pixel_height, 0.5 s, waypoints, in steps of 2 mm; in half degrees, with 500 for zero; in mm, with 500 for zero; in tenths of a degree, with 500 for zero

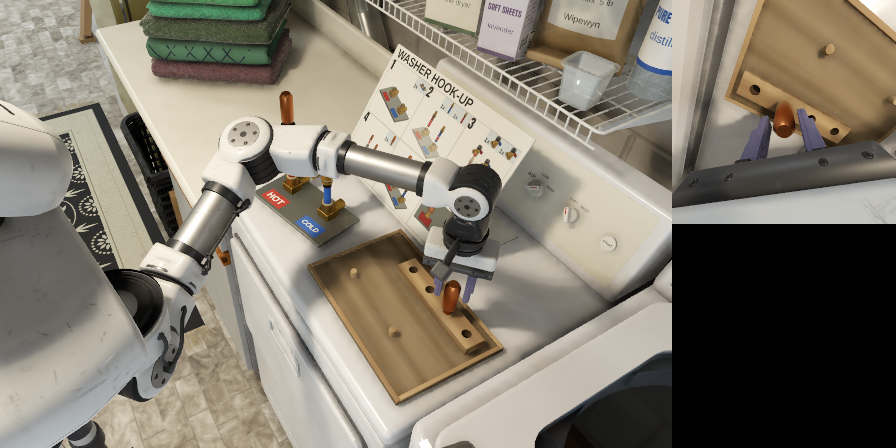R 200 732 587, 1 100 0, -94 1 34, 38. Base. Camera 1730, 0 70 72, 100 0 0

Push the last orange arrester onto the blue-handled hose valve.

R451291498500500500462 B500500500
